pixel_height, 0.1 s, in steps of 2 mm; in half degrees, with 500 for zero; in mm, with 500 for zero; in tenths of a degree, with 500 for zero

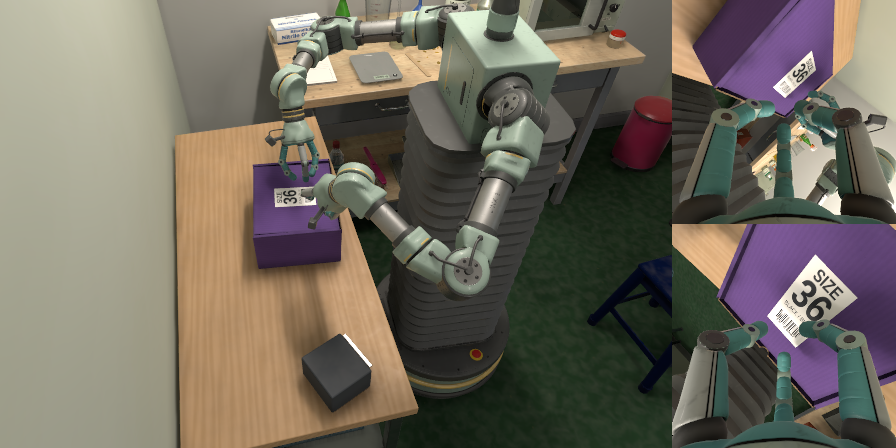R -95 911 1062, 13 89 -45, -25 47 85, 42, tips 0 -29 147, 25 14 146, -25 14 147. L -43 864 917, -32 72 61, -94 -32 -11, 26, tips 0 22 147, 18 -10 146, -18 -11 146. Base. Camera 1941, 0 72 69, 100 1 0

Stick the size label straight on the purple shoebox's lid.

R303159528500500500543t500476500i521512500m479512500 L322196543500500500547t500526500i524486500m476486500 B500500500
